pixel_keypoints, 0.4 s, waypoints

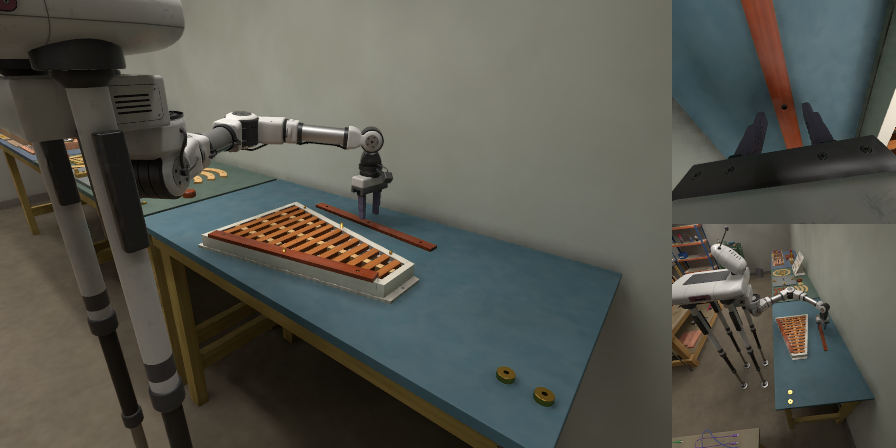R 101 -35 1176, 0 92 39, -74 27 -62, 49. Base. Camera 468, -1 -92 -39

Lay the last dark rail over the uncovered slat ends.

R533438509539490508524498509 B500500500
